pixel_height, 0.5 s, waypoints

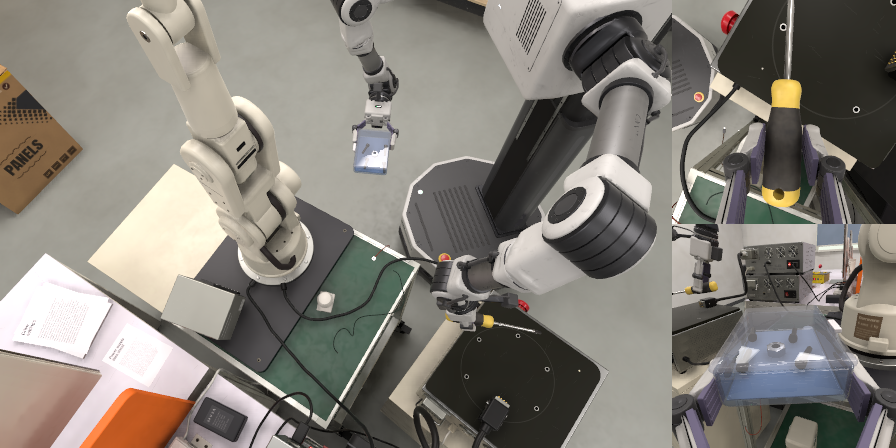R 52 1011 715, -16 0 -99, -99 0 16, 87. L 247 998 241, 34 94 -6, -18 0 -98, 32. Camera 1174, -4 90 43, 100 5 0

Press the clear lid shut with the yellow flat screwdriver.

R372144163500500500483 L494338123496552492490
